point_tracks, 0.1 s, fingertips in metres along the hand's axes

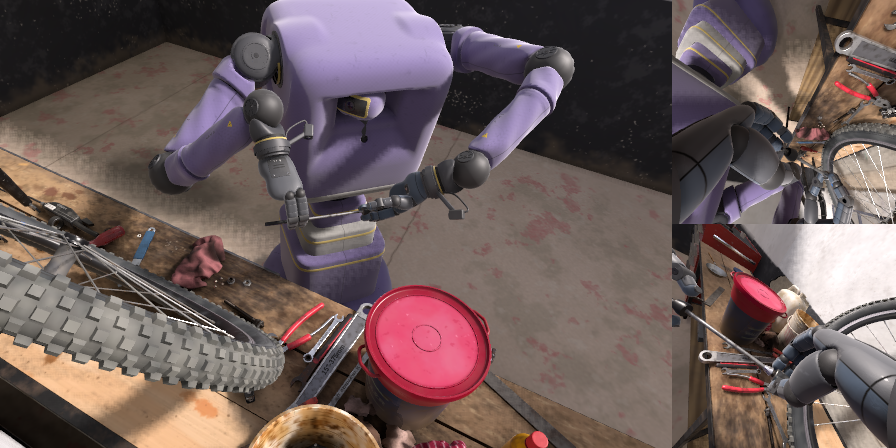R -77 -11 762, 3 82 58, 31 54 -78, 10, tips 17 27 106, 26 53 106, 7 53 106. L 67 -29 810, -94 18 -27, 22 -24 -94, 29, tips 16 -18 106, 26 -62 107, 7 -62 107. Camera 757, 7 -70 -71
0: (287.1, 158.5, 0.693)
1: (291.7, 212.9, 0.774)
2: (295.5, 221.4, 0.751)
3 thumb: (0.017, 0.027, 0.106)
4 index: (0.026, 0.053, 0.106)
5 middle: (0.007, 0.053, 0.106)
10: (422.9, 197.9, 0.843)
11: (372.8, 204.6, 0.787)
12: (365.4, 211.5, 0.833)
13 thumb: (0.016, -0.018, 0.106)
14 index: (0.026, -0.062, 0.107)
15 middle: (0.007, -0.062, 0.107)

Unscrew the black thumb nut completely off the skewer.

0: (287.3, 158.5, 0.693)
1: (292.5, 214.2, 0.770)
2: (295.0, 220.0, 0.754)
3 thumb: (0.022, 0.061, 0.088)
4 index: (0.026, 0.027, 0.091)
5 middle: (0.007, 0.037, 0.099)
10: (423.2, 198.2, 0.842)
11: (371.2, 200.1, 0.791)
12: (367.5, 216.8, 0.828)
13 thumb: (0.016, -0.018, 0.105)
14 index: (0.026, -0.063, 0.106)
15 middle: (0.007, -0.063, 0.106)
